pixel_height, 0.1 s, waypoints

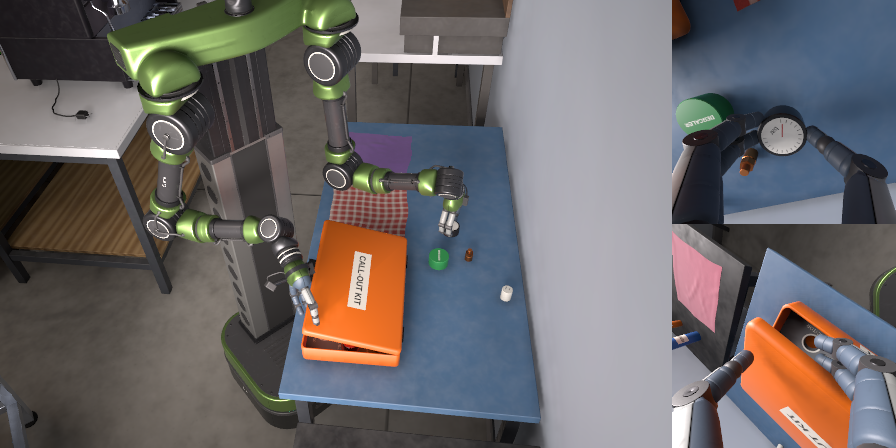R -125 1202 890, 22 88 -42, -42 48 78, 66, tips 0 -42 145, 12 41 147, -12 41 147. L 299 1268 1265, -1 100 -1, 50 1 87, 45, tips 0 31 145, 12 -30 146, -12 -32 146. Base. Camera 1334, -3 70 71, 100 5 0

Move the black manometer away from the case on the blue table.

R309313132502500501499t500500500i500500500m500498500 L451223041501497499485t500484496i500511497m500513497 B500500499
